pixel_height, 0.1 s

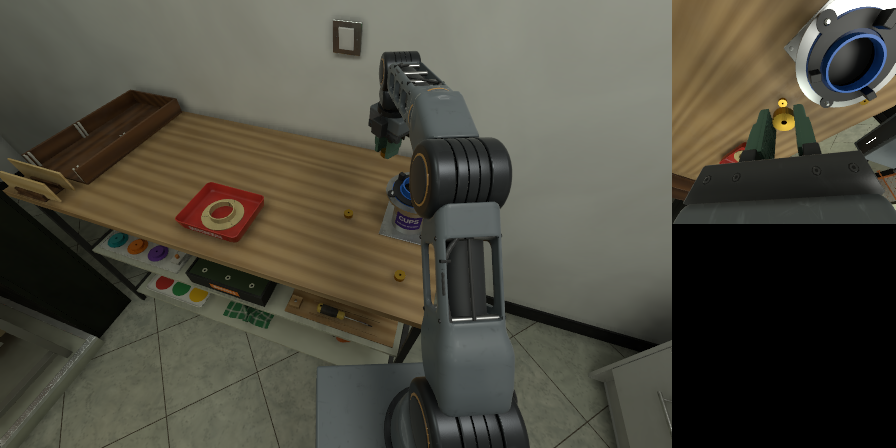R 127 447 622, 0 100 2, 62 1 -78, 25. Base. Head -2 50. Camera 661, 0 77 64, 100 0 0

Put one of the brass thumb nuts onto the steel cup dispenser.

R406146217500530500490 B500500500 E501500
